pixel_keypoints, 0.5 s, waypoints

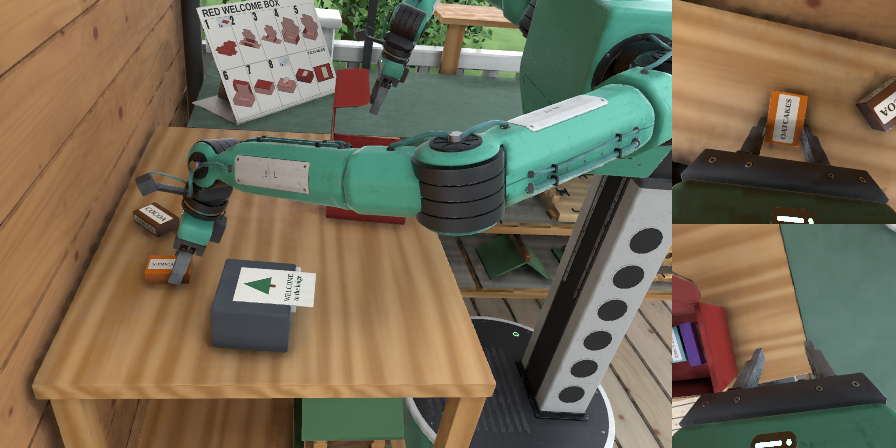R 95 -299 1366, -34 78 52, 0 -55 83, 60. L -262 70 917, -42 77 47, -8 -55 83, 48. Base. Camera 605, 8 -83 -55

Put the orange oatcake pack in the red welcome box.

R556253500 L366438470346512468340542475 B500500500
